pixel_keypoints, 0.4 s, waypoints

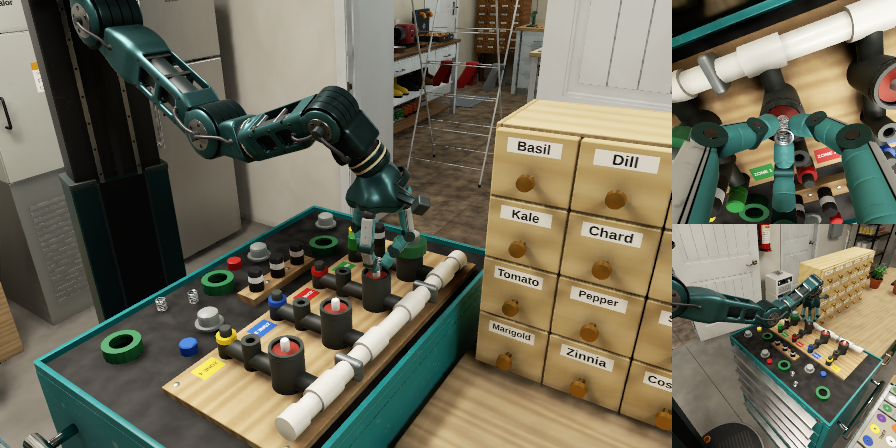R 65 57 859, 1 92 38, -99 5 -9, 12, tips 0 -14 152, 12 7 152, -13 8 151. Base. Camera 504, -4 -90 -42

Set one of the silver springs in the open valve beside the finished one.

R541454505545559504534561506t500512494i484491490m515492492 B500500500
